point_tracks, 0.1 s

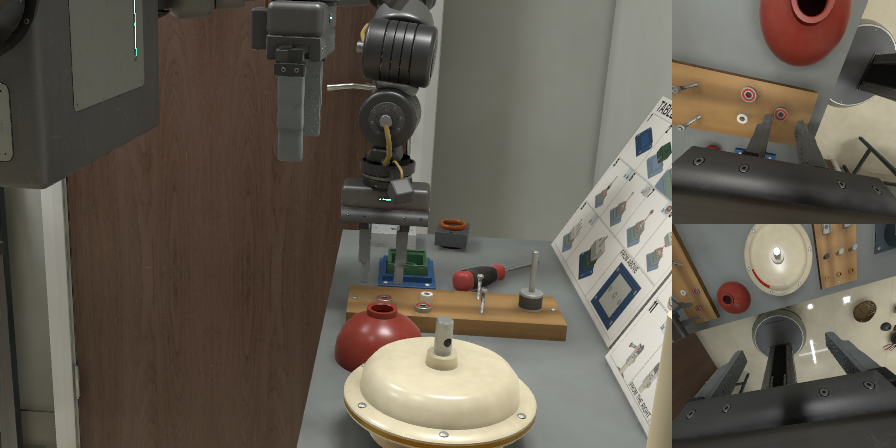R -33 -83 801, -4 96 29, -11 28 -95, 110. L 60 66 1131, -4 96 29, -100 -6 7, 33. Base. Camera 444, 4 -96 -29
0: (303.3, 0.4, 0.766)
1: (309.3, 121.8, 0.863)
2: (288.7, 147.3, 0.739)
10: (385.8, 184.4, 1.097)
11: (360.7, 271.7, 1.133)
12: (400.8, 274.3, 1.130)
base: (0.000, 0.000, 0.000)

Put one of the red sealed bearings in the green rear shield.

0: (303.1, 0.3, 0.767)
1: (309.2, 121.7, 0.863)
2: (288.5, 147.2, 0.739)
10: (386.4, 187.7, 1.098)
11: (361.4, 274.8, 1.134)
12: (401.4, 277.4, 1.130)
